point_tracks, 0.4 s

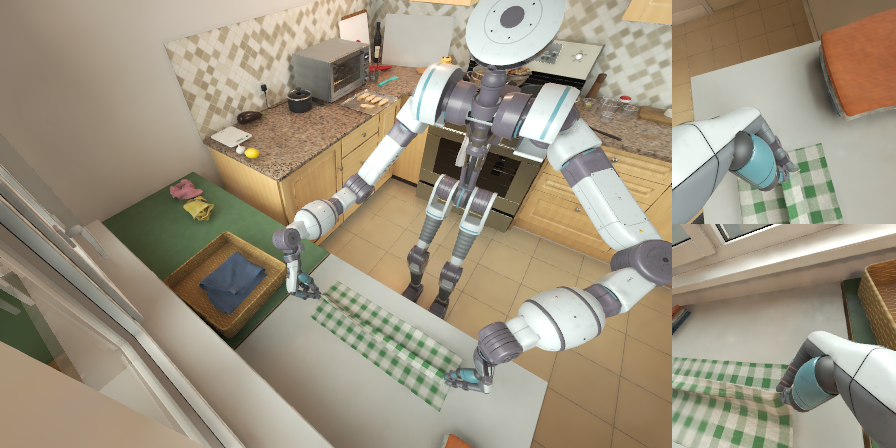R -76 278 1181, 75 57 34, -54 82 -19, 0, tips 14 51 152, 26 60 154, 9 56 78. L 364 495 954, -64 42 65, -70 -67 -26, 0, tips 15 -48 153, 28 -56 152, 9 -56 79. Base. Camera 1859, -4 -70 -71
0: (291.0, 278.6, 1.140)
1: (316.9, 291.9, 1.183)
2: (314.0, 296.3, 1.179)
3: (0.014, 0.051, 0.152)
4: (0.026, 0.060, 0.154)
5: (0.009, 0.056, 0.078)
10: (486.7, 376.4, 0.876)
11: (448.2, 377.9, 0.951)
12: (452.0, 381.3, 0.956)
13: (0.015, -0.048, 0.153)
14: (0.028, -0.056, 0.152)
15: (0.009, -0.056, 0.079)
base: (0.000, 0.000, 0.000)

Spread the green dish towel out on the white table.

0: (286.8, 287.8, 1.136)
1: (313.3, 299.8, 1.180)
2: (310.6, 304.3, 1.177)
3: (0.024, 0.080, 0.141)
4: (0.031, 0.034, 0.141)
10: (481.5, 385.0, 0.870)
11: (444.2, 386.4, 0.949)
12: (448.4, 389.8, 0.953)
13: (0.023, -0.063, 0.148)
14: (0.029, -0.047, 0.148)
15: (0.009, -0.055, 0.079)
